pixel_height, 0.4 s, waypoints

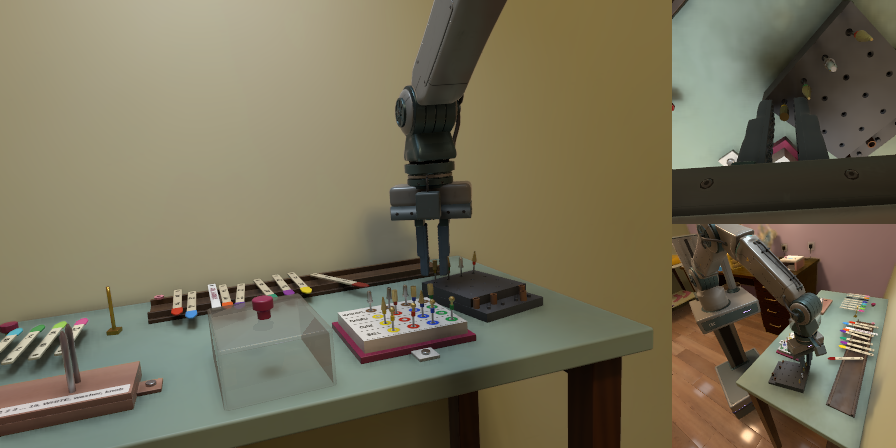R 130 182 688, 0 100 0, 96 0 -30, 16. Camera 232, -1 16 99, 100 8 0

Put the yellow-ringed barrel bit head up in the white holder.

R433265050500500500489
